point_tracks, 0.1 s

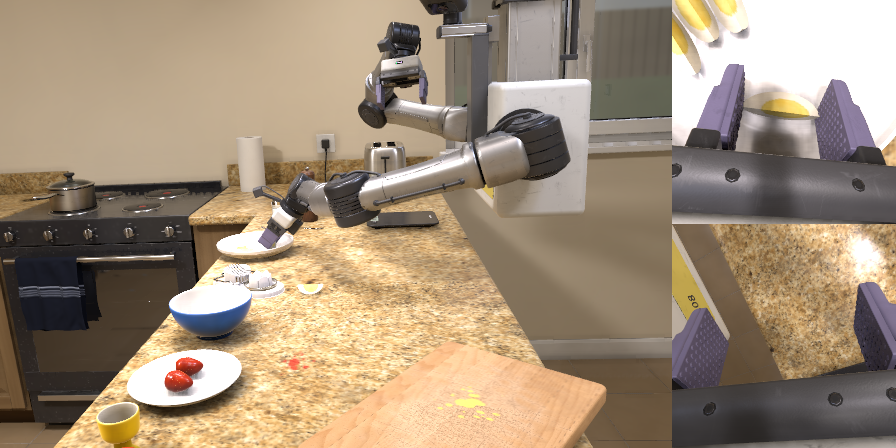R 161 -305 1406, -4 96 -28, -94 6 34, 94. L -181 40 1567, -58 74 33, 22 -25 94, 53. Base. Camera 442, -5 -97 -24
0: (401.1, 55.5, 1.439)
1: (423.6, 95.4, 1.386)
2: (378.2, 101.5, 1.425)
10: (293.2, 204.8, 1.527)
11: (273.0, 234.2, 1.601)
12: (264.0, 241.5, 1.532)
base: (0.000, 0.000, 0.000)

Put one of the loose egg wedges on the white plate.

0: (401.0, 55.4, 1.439)
1: (423.5, 95.3, 1.387)
2: (378.0, 101.4, 1.425)
10: (293.4, 205.4, 1.528)
11: (274.0, 234.1, 1.609)
12: (263.4, 242.8, 1.527)
